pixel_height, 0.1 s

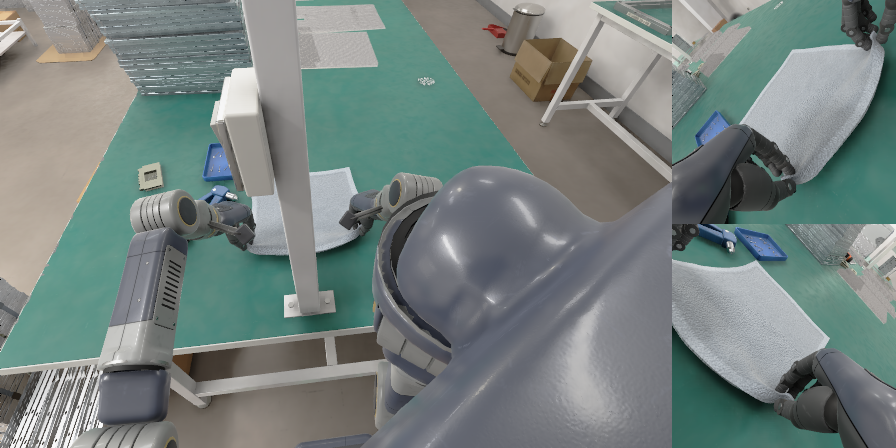R 60 572 461, 0 100 -1, -42 0 91, 4, tips 15 50 123, 21 68 125, 4 70 125, -13 63 122, -27 65 109. L -194 559 417, 0 100 0, -29 0 -96, 6, tips 15 -44 124, 21 -61 126, 4 -70 125, -12 -59 122, -28 -61 110. Camera 606, 0 76 65, 100 0 0

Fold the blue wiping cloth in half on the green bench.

R364223076499498500496t500503499i500495499m500500500r500500500l499501501 L239238084500506500494t500493498i499508498m500500500r500499500l500500500
